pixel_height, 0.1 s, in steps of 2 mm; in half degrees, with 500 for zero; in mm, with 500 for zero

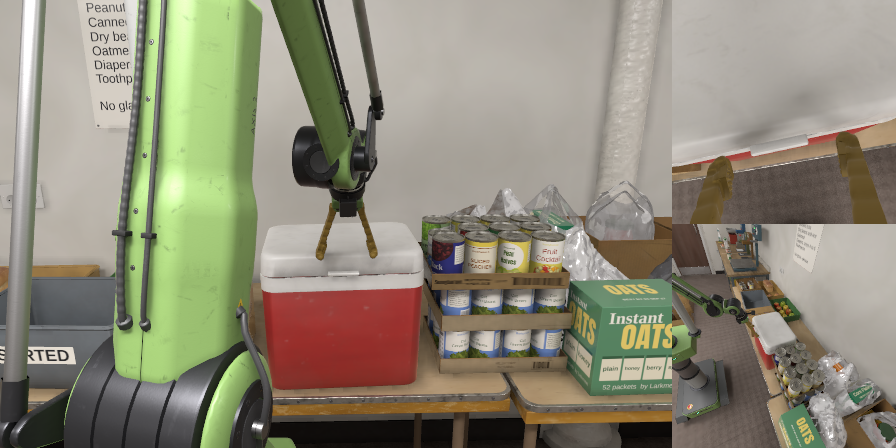R 17 350 1000, 0 91 42, 100 -1 3, 96. Camera 1412, 0 28 96, 100 2 0

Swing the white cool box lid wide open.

R345254528499498501500
